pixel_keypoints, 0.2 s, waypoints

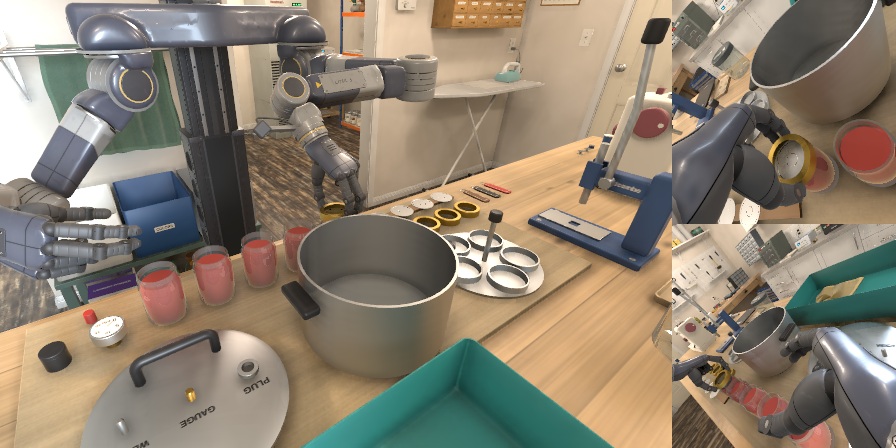R -299 1 481, 62 -7 78, 76 33 -57, 79, tips 15 0 124, 23 94 125, 6 94 125, -10 40 66, -21 39 60. L -1 -32 719, 6 87 48, -76 -27 59, 58, tips 15 -11 124, 24 -84 125, 6 -83 125, -10 -43 56, -22 -42 51. Base. Camera 450, 0 -86 -50

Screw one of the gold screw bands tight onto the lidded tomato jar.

R158511500264482502296520497t500500500i500500500m500500500r500500501l501500500 L499394499488472496511486511t501477497i499511499m500512498r500500500l501501501 B500500500
